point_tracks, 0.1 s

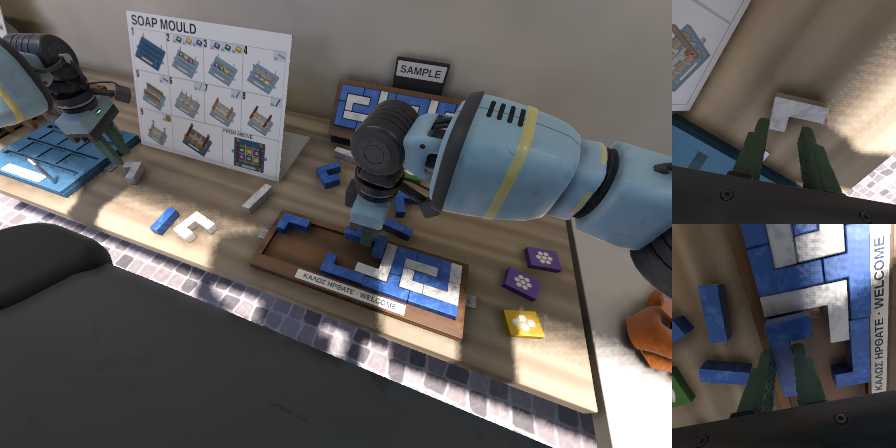R 61 18 503, 0 60 80, -34 75 -56, 19. L -506 -163 637, 0 60 80, 6 80 -60, 30. Base. Head 21 53. Camera 1328, 0 -60 -80
0: (376.0, 187.2, 0.407)
1: (370.8, 225.1, 0.514)
2: (365.1, 241.1, 0.492)
10: (80.1, 104.9, 0.540)
11: (114.3, 160.4, 0.622)
12: (123.2, 146.7, 0.651)
base: (0.000, 0.000, 0.000)
head: (0.366, 0.926)

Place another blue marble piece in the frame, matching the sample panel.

0: (375.6, 189.5, 0.411)
1: (369.9, 228.4, 0.515)
2: (365.5, 240.7, 0.498)
